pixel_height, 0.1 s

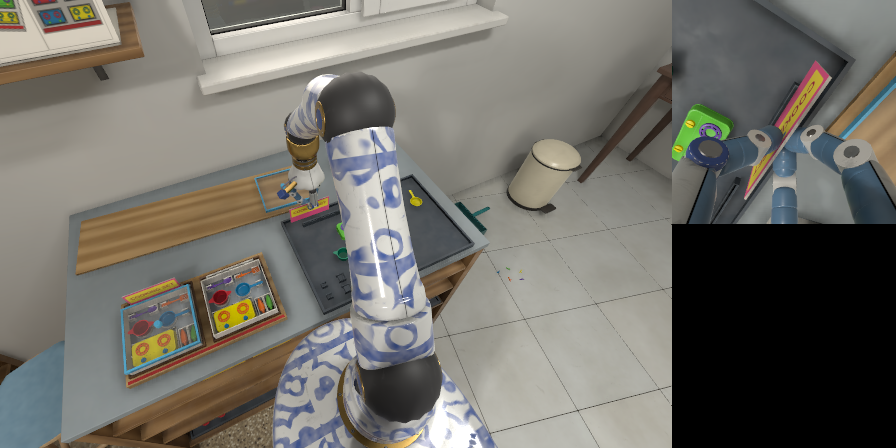R -76 669 589, 0 100 1, -43 -1 90, 0, tips 0 -10 146, 6 4 146, -6 4 146. Base. Camera 781, 0 79 61, 100 0 0

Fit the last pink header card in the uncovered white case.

R290211114500500498499t500507496i492495495m508495495
